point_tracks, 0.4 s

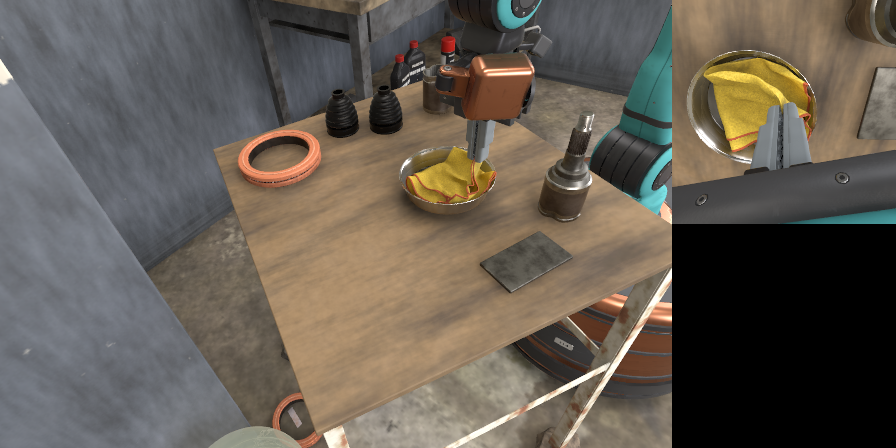R 210 -107 639, 13 71 69, 66 45 -60, 2. Camera 1297, -13 -71 -69
0: (485.6, 72.8, 0.556)
1: (470.7, 147.6, 0.646)
2: (483.6, 152.9, 0.632)

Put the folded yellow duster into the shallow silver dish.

0: (496.6, 74.1, 0.559)
1: (480.4, 149.0, 0.647)
2: (493.1, 152.9, 0.637)
